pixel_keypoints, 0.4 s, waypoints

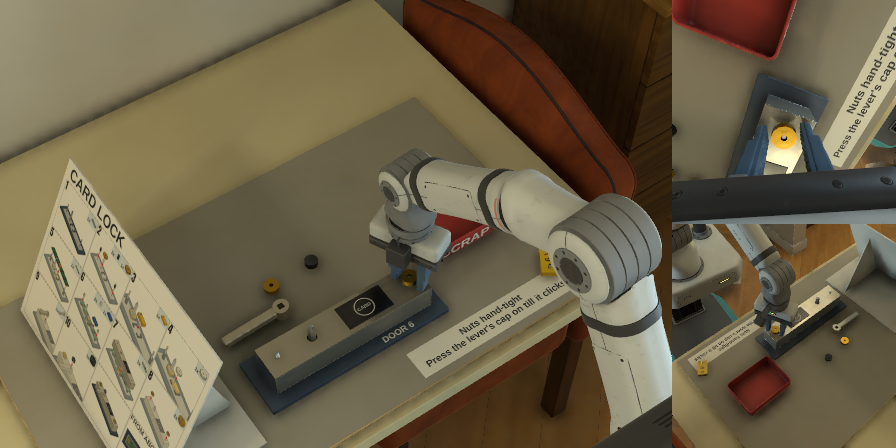R 111 79 1698, 4 62 78, 86 38 -35, 33. Camera 2261, -3 -61 -79

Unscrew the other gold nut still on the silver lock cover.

R573503500571555504573597496
